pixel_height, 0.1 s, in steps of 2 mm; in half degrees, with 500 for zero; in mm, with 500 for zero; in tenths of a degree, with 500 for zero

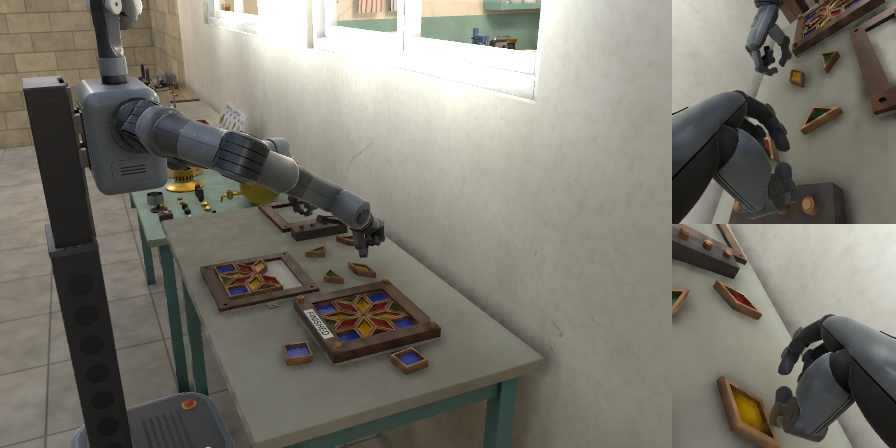R 74 670 1495, 10 98 17, 39 -20 90, 4, tips 17 32 108, 25 61 109, 6 43 75, -13 40 67. L -103 644 1709, 12 99 -9, -73 15 67, 4, tips 17 -32 107, 25 -60 109, 6 -44 75, -13 -40 66. Base. Camera 1547, -1 37 93, 100 2 0

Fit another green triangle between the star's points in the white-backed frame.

R365255436501510501501t500500500i500500500m500500500r500500500 L307218450499498499499t500499500i500500500m500500499r500500499 B500500501
